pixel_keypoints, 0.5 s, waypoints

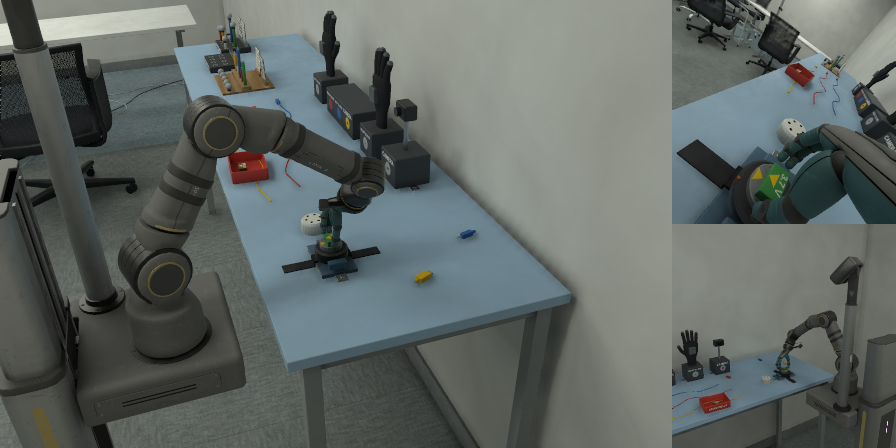R -13 26 1373, -16 88 45, -29 -48 83, 49, tips 13 8 105, 18 69 106, 4 70 105. Base. Camera 795, -4 -85 -52

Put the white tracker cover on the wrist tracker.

R490424487499514489485484498t500490500i500511500m499511500 B500500500
